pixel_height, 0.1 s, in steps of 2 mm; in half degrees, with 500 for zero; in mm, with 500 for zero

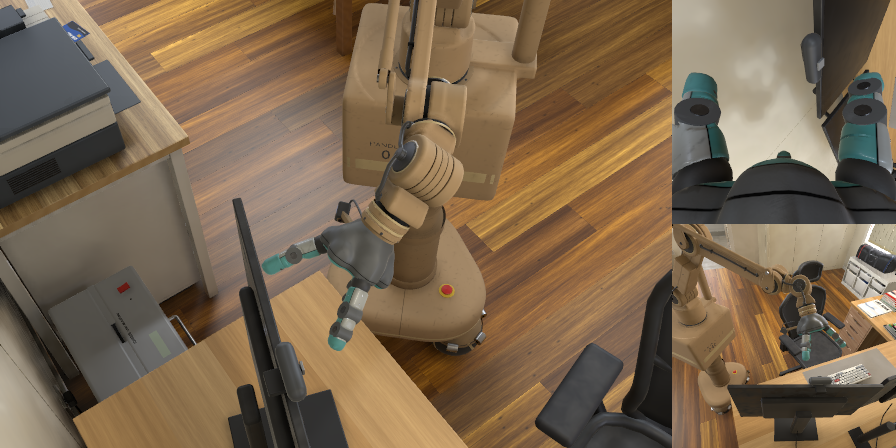R -25 867 511, -60 64 -48, 79 38 -48, 133, tips 0 -80 120, 70 40 120, -70 40 120. Camera 2226, -1 81 59, 100 1 0

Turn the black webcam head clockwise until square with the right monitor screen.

R323269690500500500500i499500500
